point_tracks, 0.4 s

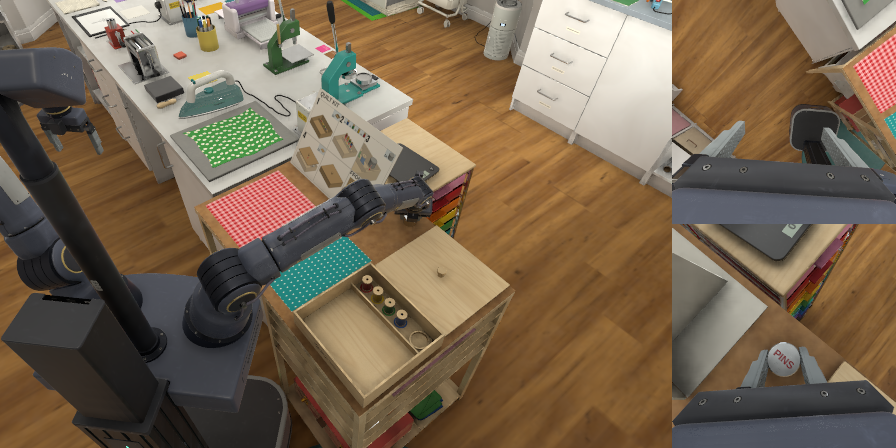R 245 -25 1541, 6 30 95, 99 9 -9, 42. L -721 -214 1310, 0 67 74, 99 9 -9, 110. Base. Camera 1156, 0 -67 -74
0: (413.0, 203.2, 1.427)
1: (399.9, 214.6, 1.544)
2: (418.8, 216.3, 1.538)
10: (58.8, 110.4, 1.221)
11: (99.7, 148.6, 1.304)
12: (56.0, 145.1, 1.316)
base: (0.000, 0.000, 0.000)

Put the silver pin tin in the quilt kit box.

0: (414.0, 196.3, 1.405)
1: (402.3, 208.7, 1.521)
2: (418.4, 210.1, 1.517)
10: (59.0, 110.4, 1.221)
11: (99.8, 148.5, 1.304)
12: (56.1, 145.0, 1.316)
base: (0.000, 0.000, -0.001)
